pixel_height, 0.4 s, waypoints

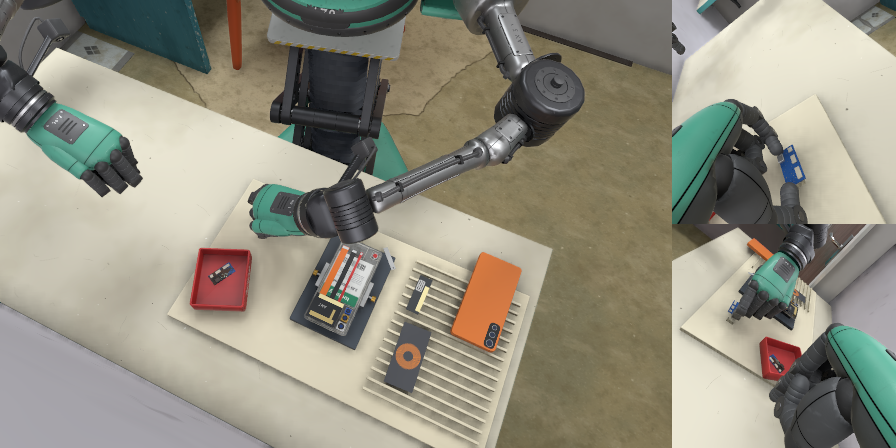R -281 591 356, 18 98 -9, 88 -20 -43, 0, tips 21 44 80, 18 47 124, 6 44 74, -10 40 67, -23 39 60. L -73 693 340, -5 99 11, 92 9 -38, 18, tips 17 -24 107, 17 -68 108, 7 -45 65, -10 -41 58, -22 -41 53. Base. Camera 720, 2 90 44, 100 -2 0

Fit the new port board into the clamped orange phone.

Rt500500500i500501501m500500500r500500500l500500500 L286211063499489500485t500497499i501505498m500500500r500500500l500500500
